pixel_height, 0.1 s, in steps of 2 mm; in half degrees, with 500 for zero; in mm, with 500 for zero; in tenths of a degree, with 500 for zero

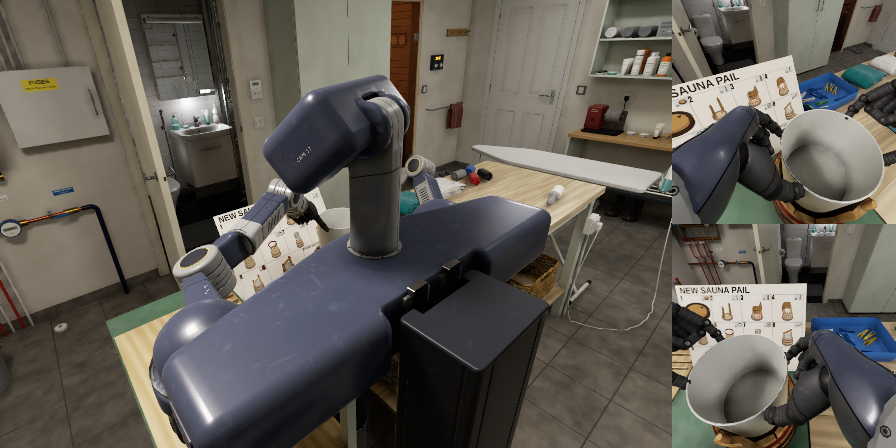R 57 499 1073, -56 79 -26, -42 0 91, 49, tips 13 3 124, 14 90 126, 6 44 73, -10 41 64, -22 39 58. L -68 498 1016, 54 81 25, 43 -1 -90, 49, tips 13 -2 125, 14 -89 126, 7 -44 73, -10 -40 65, -21 -39 58. Base. Camera 1645, -2 45 89, 100 4 0

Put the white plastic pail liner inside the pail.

R358217564500500500498t503501500i502499500m500500501r500500500l500500500 L320226565500500500499t502499500i501501500m500500501r500500501l500500500 B500500500
